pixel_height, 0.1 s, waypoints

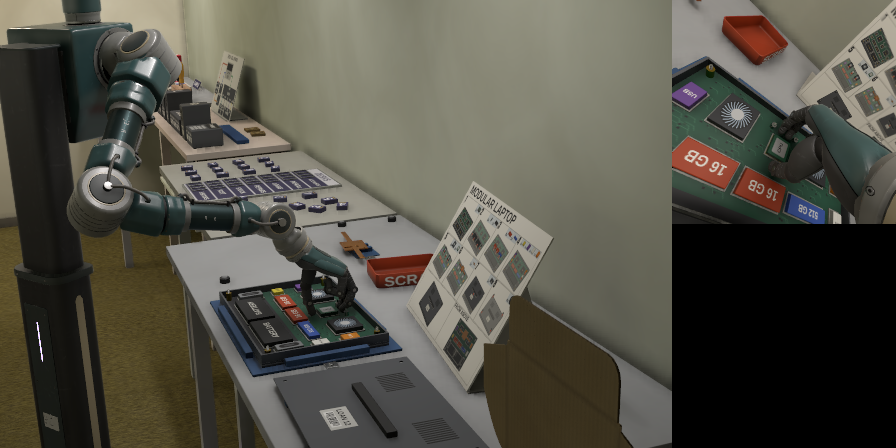R -46 674 1741, 0 100 0, 94 0 33, 45, tips 15 15 125, 23 76 125, 7 75 125, -10 42 58, -22 41 53. Base. Camera 704, -1 28 96, 100 4 0

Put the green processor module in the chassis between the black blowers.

R326304034500500500499t500502500i500501500m500500500r500499508l500498507 B500501500
